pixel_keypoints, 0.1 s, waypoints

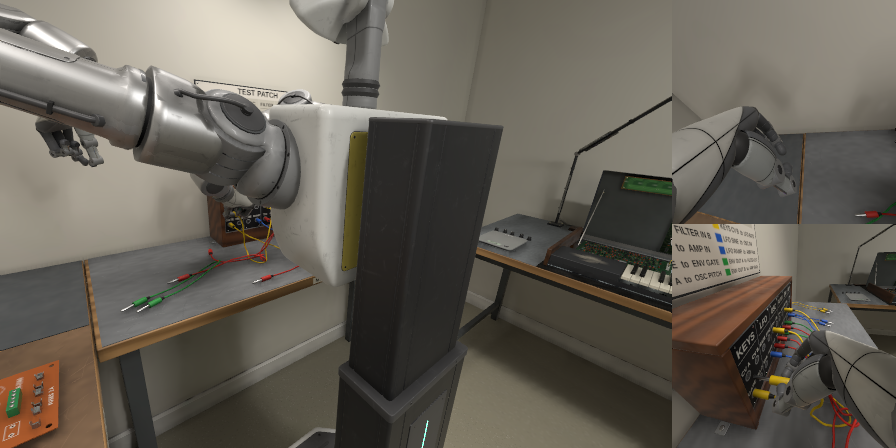R -345 -27 1029, -39 61 69, 81 -14 57, 0, tips 18 40 121, 19 63 123, 7 48 68, -11 46 60. L -539 -130 653, 4 84 54, 93 17 -33, 5, tips 17 -35 122, 18 -66 124, 7 -47 80, -11 -43 71. Base. Camera 451, 6 -95 -32

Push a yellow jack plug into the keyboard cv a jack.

R404450508396486507401485507t503525488i505475484m500500500r500498501 L226324501258411502251409499t500500500i500499500m500500500r500500499
